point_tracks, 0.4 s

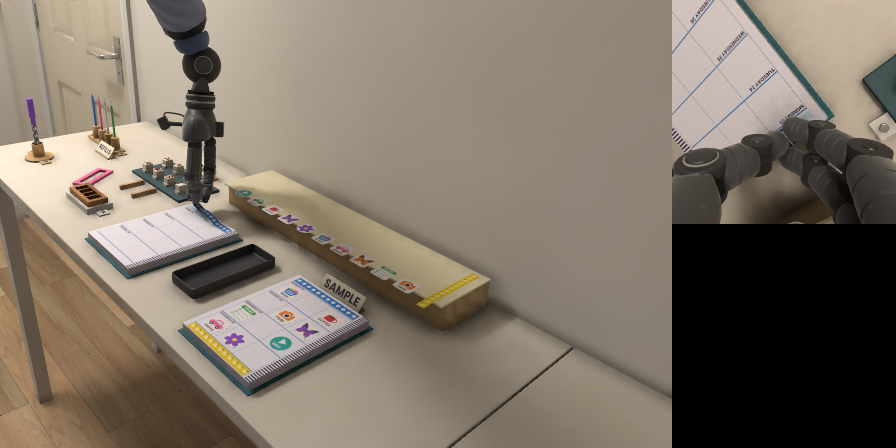R -294 -67 1281, -9 97 24, 1 -24 97, 0, tips 0 -8 176, 15 8 178, -15 7 178. Camera 530, 5 -89 -44
0: (198.4, 135.0, 1.252)
1: (195.5, 192.4, 1.272)
2: (197.7, 190.6, 1.291)
3: (0.000, -0.008, 0.176)
4: (0.015, 0.008, 0.178)
5: (-0.015, 0.007, 0.178)

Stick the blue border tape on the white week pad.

0: (195.0, 137.9, 1.244)
1: (197.0, 195.9, 1.269)
2: (196.2, 191.8, 1.297)
3: (0.000, -0.017, 0.176)
4: (0.015, 0.019, 0.178)
5: (-0.015, 0.017, 0.178)
